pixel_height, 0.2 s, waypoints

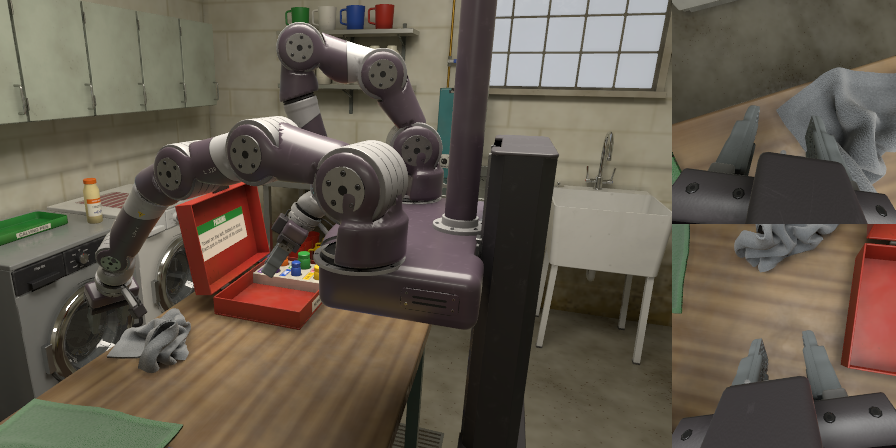R -140 406 1010, -55 84 1, 2 0 100, 38. L -497 525 970, -35 87 35, 72 1 69, 50. Base. Camera 623, 0 29 96, 100 -1 0

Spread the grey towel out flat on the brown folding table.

R270265217 L107321098 B500500500
